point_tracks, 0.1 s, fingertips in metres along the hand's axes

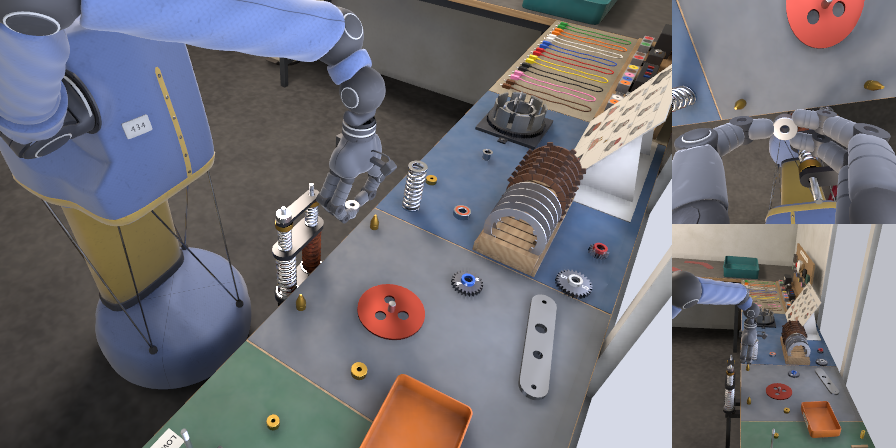R 33 -31 1010, -4 73 68, -72 45 -53, 19, tips 0 -23 158, 15 19 160, -15 18 160. Base. Camera 782, 3 -73 -68
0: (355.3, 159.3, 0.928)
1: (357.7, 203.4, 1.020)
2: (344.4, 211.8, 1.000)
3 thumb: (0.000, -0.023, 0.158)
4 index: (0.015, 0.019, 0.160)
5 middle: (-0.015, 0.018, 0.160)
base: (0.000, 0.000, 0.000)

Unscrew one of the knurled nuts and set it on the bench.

0: (366.6, 172.2, 0.942)
1: (367.1, 217.7, 1.027)
2: (356.4, 220.3, 1.020)
3 thumb: (0.000, -0.016, 0.155)
4 index: (0.015, 0.014, 0.158)
5 middle: (-0.015, 0.013, 0.158)
